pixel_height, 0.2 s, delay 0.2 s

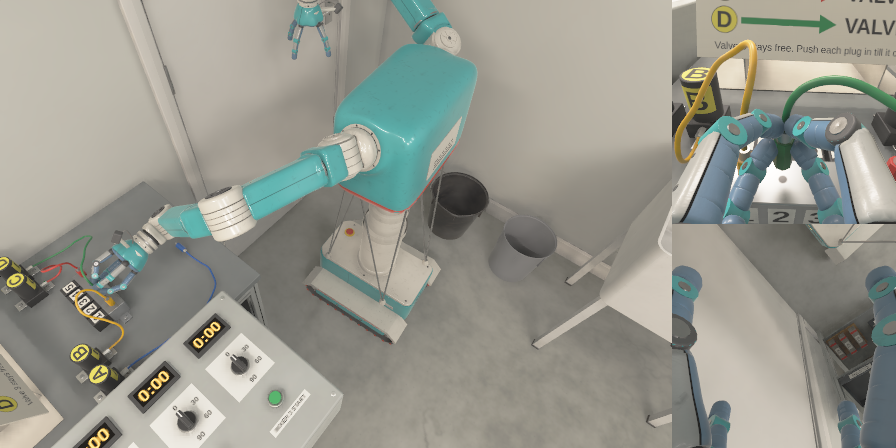R -56 708 1171, 0 100 0, -56 0 -83, 126, tips 0 -73 123, 72 0 123, 0 72 123, -72 0 123. L -524 883 435, -62 12 -78, -58 -73 35, 11, tips 0 10 122, 9 0 122, 0 -15 122, -15 0 122. Base. Camera 982, 3 82 58, 100 -4 0

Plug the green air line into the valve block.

R308044274 L097284099500500500489t500487492i479500486m500520488r521500488 B500500500
